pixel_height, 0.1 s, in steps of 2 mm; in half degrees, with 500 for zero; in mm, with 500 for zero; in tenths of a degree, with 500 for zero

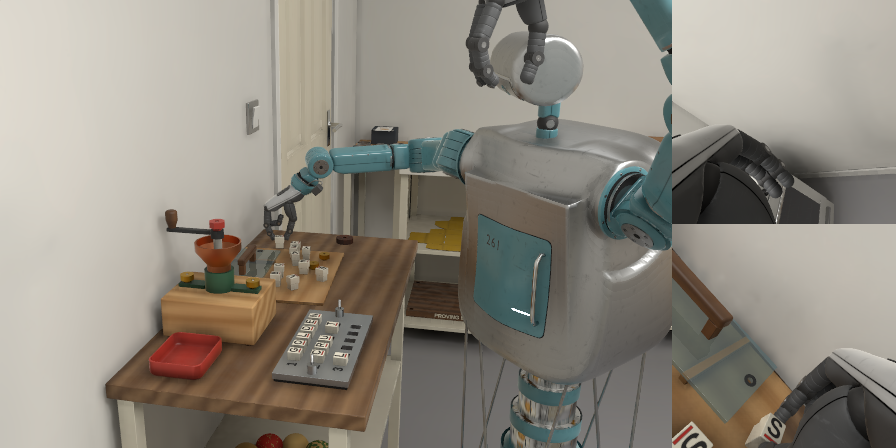R -145 568 1696, 0 100 0, -100 0 3, 9, tips 15 29 124, 16 63 125, 6 44 70. L 194 65 778, 0 100 0, 88 0 47, 45, tips 15 -17 124, 21 -77 125, 4 -77 125. Base. Camera 1471, 0 30 95, 100 -1 0

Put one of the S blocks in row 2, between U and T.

R278223469500501500491t501513496i501489496m500500497 L507072703500500500501t500500500i500500500m500500500 B500500500
